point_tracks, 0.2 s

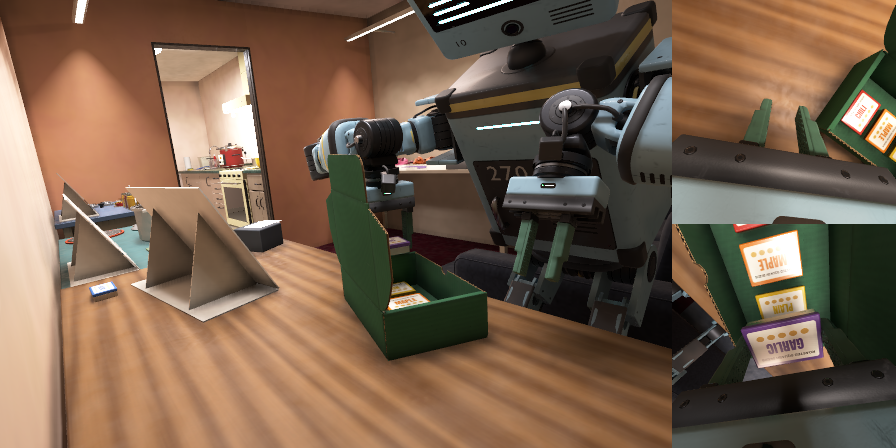R 99 43 756, 11 97 21, -96 16 -23, 79. L 262 58 503, -29 95 -12, -61 -9 79, 30. Base. Camera 321, -11 -97 -21
0: (380.7, 184.1, 0.730)
1: (408.7, 240.6, 0.767)
2: (361.8, 249.1, 0.744)
10: (556.6, 181.8, 0.517)
11: (517.1, 264.3, 0.522)
12: (556.3, 271.3, 0.483)
base: (0.000, 0.000, 0.000)

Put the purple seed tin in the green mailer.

0: (386.5, 185.3, 0.702)
1: (413.3, 244.7, 0.735)
2: (369.2, 252.4, 0.717)
10: (556.6, 181.7, 0.517)
11: (517.1, 264.3, 0.522)
12: (556.3, 271.2, 0.483)
